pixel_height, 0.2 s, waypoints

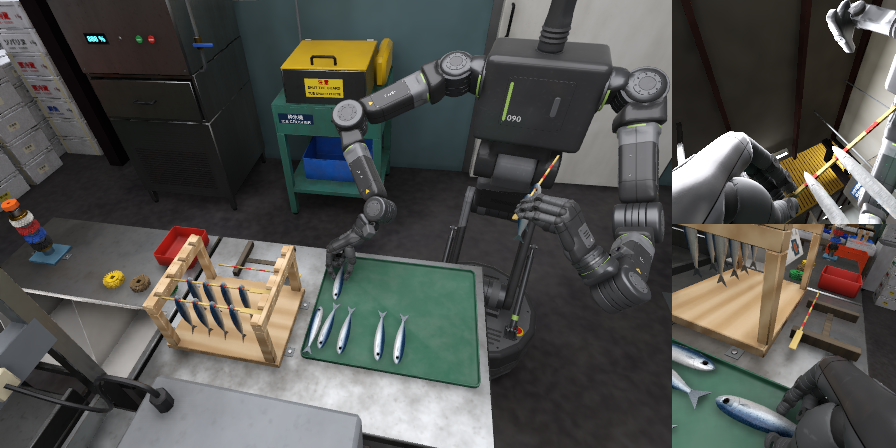R -46 856 707, -8 91 -42, -98 0 18, 10, tips 15 29 125, 16 63 126, 7 44 74, -10 40 66, -21 40 59. L 357 545 607, -69 18 70, 4 98 -20, 0, tips 15 -40 124, 21 -54 125, 4 -52 125, -13 -49 121, -27 -51 109. Base. Camera 876, -4 68 73, 100 7 0

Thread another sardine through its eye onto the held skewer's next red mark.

R338274018500500500490t500512497i501488496m500500499r500500499l499500499 L525207331500500500500t502478491i500510495m501509495r500502499l500500500 B500500500
